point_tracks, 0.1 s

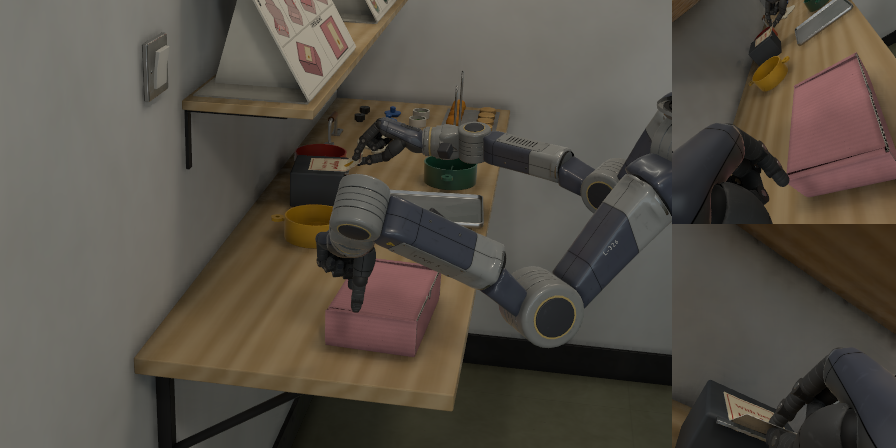R 48 -137 2297, -78 55 30, -60 -80 -7, 0, tips 16 40 123, 18 50 124, 6 43 65, -10 41 58, -21 40 53. L 26 97 1607, -4 85 52, 9 52 -85, 24, tips 15 -20 124, 15 -73 125, 7 -43 74, -10 -40 66, -22 -39 60. Base. Camera 799, 2 -93 -36
0: (404.8, 122.4, 2.261)
1: (361.1, 160.3, 2.297)
2: (355.3, 152.5, 2.296)
3: (0.016, 0.040, 0.123)
4: (0.018, 0.050, 0.124)
5: (0.006, 0.043, 0.065)
6: (-0.010, 0.041, 0.058)
7: (-0.021, 0.040, 0.053)
10: (357.5, 219.2, 1.545)
11: (355.1, 299.6, 1.588)
12: (351.8, 282.2, 1.625)
13: (0.015, -0.020, 0.124)
14: (0.015, -0.073, 0.125)
15: (0.007, -0.043, 0.074)
16: (-0.010, -0.040, 0.066)
17: (-0.022, -0.039, 0.060)
base: (0.000, 0.000, 0.000)

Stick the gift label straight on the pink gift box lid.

0: (414.4, 114.5, 2.253)
1: (370.4, 152.7, 2.289)
2: (364.6, 144.8, 2.288)
3: (0.018, 0.050, 0.119)
4: (0.019, 0.041, 0.120)
5: (0.006, 0.044, 0.064)
6: (-0.010, 0.041, 0.057)
7: (-0.021, 0.041, 0.051)
10: (358.2, 219.0, 1.544)
11: (355.7, 299.4, 1.588)
12: (352.4, 281.9, 1.625)
13: (0.015, -0.019, 0.124)
14: (0.015, -0.074, 0.125)
17: (-0.021, -0.039, 0.059)
